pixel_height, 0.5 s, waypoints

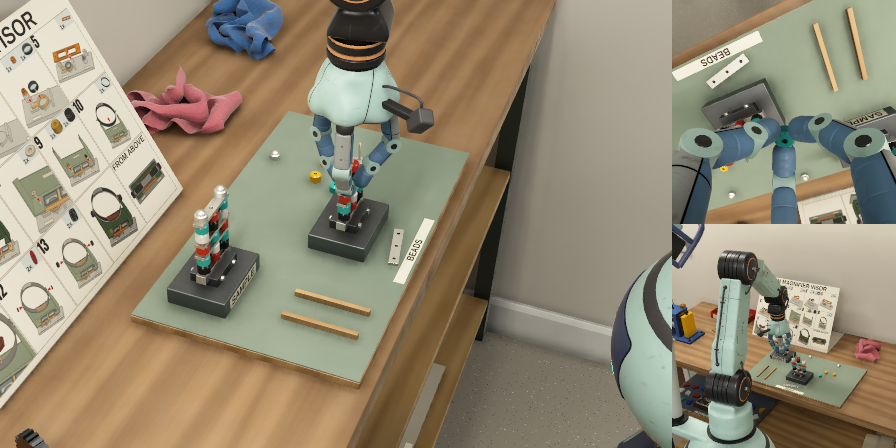R 40 668 925, 0 100 0, -96 0 -28, 9, tips 0 -12 146, 11 6 146, -12 7 146. Base. Camera 815, 2 62 78, 100 -4 0

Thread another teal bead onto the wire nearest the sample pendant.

R346144158500509500491t500508496i490495494m510494494 B500500500
